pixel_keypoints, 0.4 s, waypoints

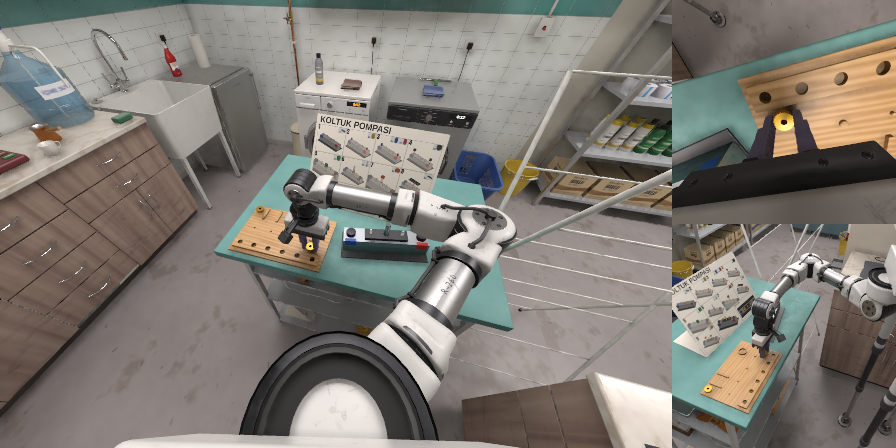R -77 65 672, 0 66 75, -96 -22 19, 25. Camera 1462, 0 -66 -75

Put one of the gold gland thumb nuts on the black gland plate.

R492459410496507427490506418
